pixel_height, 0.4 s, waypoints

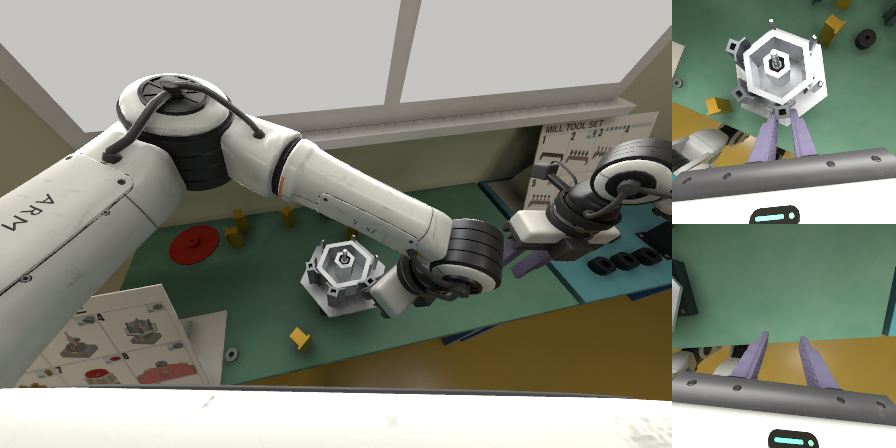R 349 427 211, 0 100 1, 100 0 -1, 52. L 77 447 181, -22 94 25, 75 0 67, 21. Base. Head 1 52. Camera 602, 0 79 62, 100 0 0

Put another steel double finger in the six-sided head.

R502270174 L371290139500500500479 B500500500
